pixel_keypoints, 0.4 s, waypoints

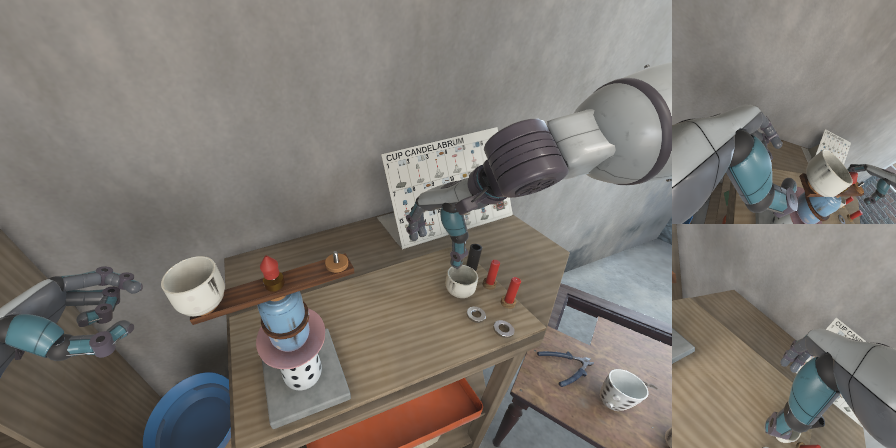R 207 42 625, 10 81 58, -47 -48 74, 88, tips 21 3 153, 34 112 155, 9 112 154. L -296 120 437, 91 4 42, 33 54 -77, 36, tips 23 -19 142, 23 -97 143, 9 -54 93. Camera 652, -10 -80 -59

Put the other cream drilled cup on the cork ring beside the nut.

R638495679649576669612535655t500500500i500500500m500501500 L184632499291646495299599503t500500500i500500500m500500500
